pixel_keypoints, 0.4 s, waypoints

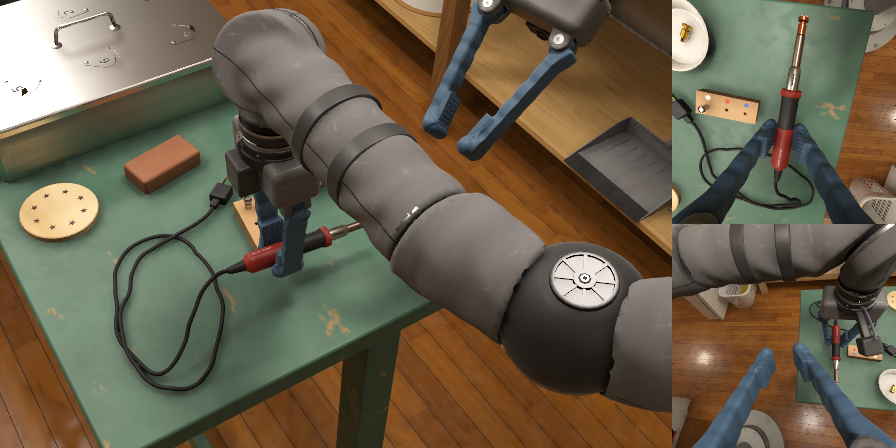R 107 -82 764, -55 83 12, -70 -53 48, 24. L -59 29 911, -1 67 74, 47 66 -59, 19. Camera 1627, 4 -68 -73

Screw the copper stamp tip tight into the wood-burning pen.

R696190499638380500600344500 L440453540445578541437560529
